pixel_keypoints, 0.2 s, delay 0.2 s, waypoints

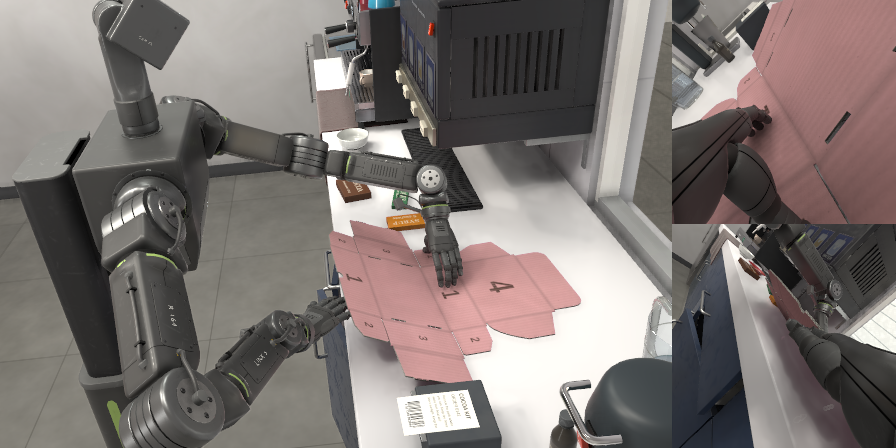R -25 220 1204, 25 64 73, 45 -74 50, 25, tips 46 87 63, 22 120 81, 4 129 86, -15 122 82, -33 103 73. L 220 105 1430, 2 87 49, -15 -48 86, 81, tips 14 32 89, 18 -110 89, 3 -112 90, -11 -111 88, -26 -105 70. Base. Camera 1725, -8 -85 -51

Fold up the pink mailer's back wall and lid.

R500557468510630470522601470i500500500m500499501r500500500l499501499 L599502501590552501603590502t499499501i500499500m500503504r500499500l500500500 B500500500
